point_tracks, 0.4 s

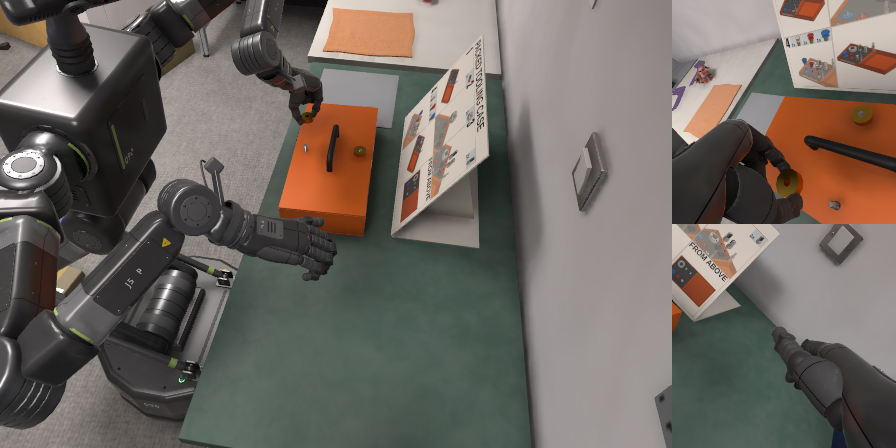R -64 68 818, 17 62 76, 98 -18 -7, 0, tips 64 96 79, 23 77 104, 5 80 110, -13 75 105, -31 66 89. L -67 -246 1134, 0 64 77, -72 54 -45, 12, tips 15 -28 124, 16 -66 125, 6 -45 62, -10 -43 56, -22 -41 51. Base. Camera 862, 0 -64 -77
0: (277.7, 218.3, 0.726)
1: (290.3, 265.4, 0.819)
2: (302.2, 263.3, 0.817)
3: (0.064, 0.096, 0.079)
4: (0.023, 0.077, 0.104)
5: (0.005, 0.080, 0.110)
6: (-0.013, 0.075, 0.105)
7: (-0.031, 0.066, 0.089)
10: (303.1, 68.7, 1.041)
11: (300.4, 118.1, 1.127)
12: (311.0, 111.8, 1.141)
13: (0.015, -0.028, 0.124)
14: (0.016, -0.066, 0.125)
15: (0.006, -0.045, 0.062)
16: (-0.010, -0.043, 0.056)
17: (-0.022, -0.041, 0.051)
base: (0.000, 0.000, 0.000)

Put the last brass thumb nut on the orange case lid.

0: (277.6, 218.6, 0.726)
1: (290.3, 265.7, 0.819)
2: (302.2, 263.5, 0.817)
3: (0.063, 0.096, 0.080)
6: (-0.013, 0.075, 0.104)
10: (301.2, 82.0, 1.033)
11: (300.2, 129.8, 1.120)
12: (306.7, 125.8, 1.129)
13: (0.016, -0.043, 0.120)
14: (0.018, -0.052, 0.121)
17: (-0.021, -0.041, 0.052)
